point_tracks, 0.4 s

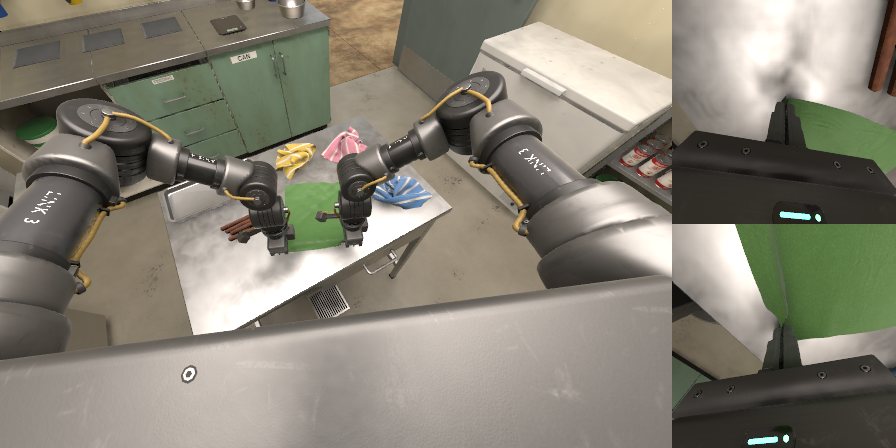R 43 51 749, -1 48 88, -13 -87 48, 2. L -161 73 736, -1 48 87, -13 -87 48, 2. Base. Head -7 60. Camera 1537, 0 -50 -87
0: (350.9, 220.7, 0.644)
1: (349.0, 242.3, 0.744)
2: (347.9, 236.0, 0.755)
10: (275.1, 228.5, 0.631)
11: (283.3, 243.1, 0.741)
12: (283.4, 249.5, 0.731)
base: (0.000, 0.000, 0.000)
head: (-0.122, 1.050)

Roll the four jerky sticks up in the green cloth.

0: (351.2, 222.9, 0.647)
1: (349.4, 245.2, 0.745)
2: (348.2, 238.3, 0.757)
10: (275.7, 231.0, 0.634)
11: (283.7, 245.5, 0.744)
12: (283.9, 252.4, 0.732)
